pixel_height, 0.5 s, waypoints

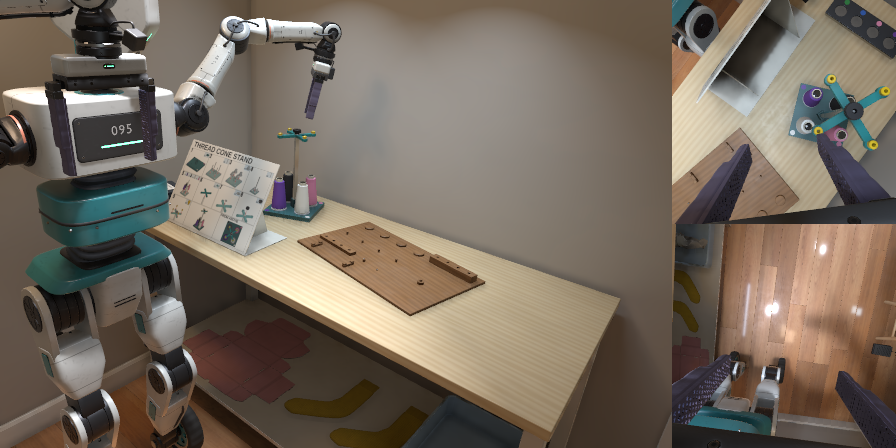R -357 244 794, 0 100 0, -63 0 -78, 128. L -70 302 1651, -21 98 -3, -10 1 99, 80. Base. Camera 701, 2 39 92, 100 -6 0

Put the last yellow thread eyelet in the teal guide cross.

done
